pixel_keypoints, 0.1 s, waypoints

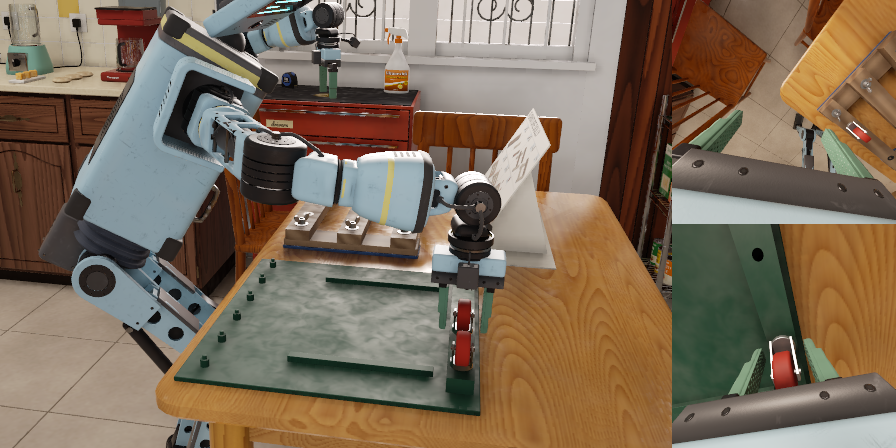R 205 158 1151, -2 94 33, 98 8 -17, 54. L -23 -382 2051, -1 94 33, 24 33 -91, 110. Base. Camera 1338, 2 -94 -33

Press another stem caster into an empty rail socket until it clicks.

R632543500602643500649649501 L491236500496306500486295500 B500500500
